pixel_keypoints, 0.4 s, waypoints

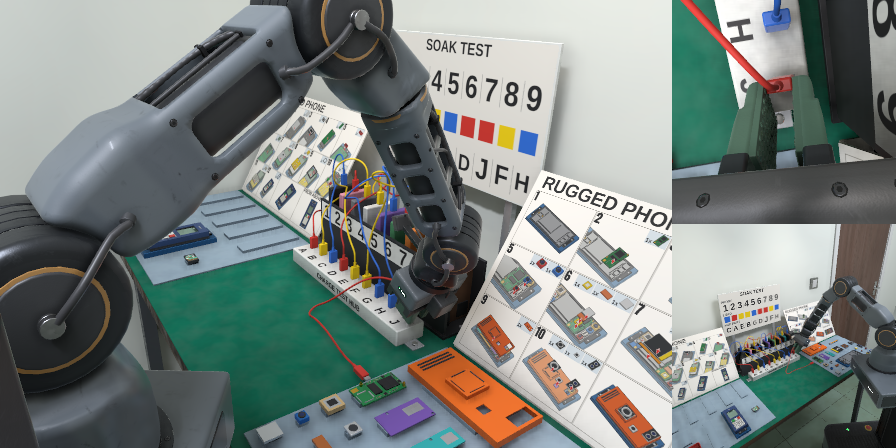R 119 130 831, -16 59 79, 85 -33 42, 15. Base. Camera 1307, 0 -92 -39

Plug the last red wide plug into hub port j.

R597570505569634507579627500 B500500500
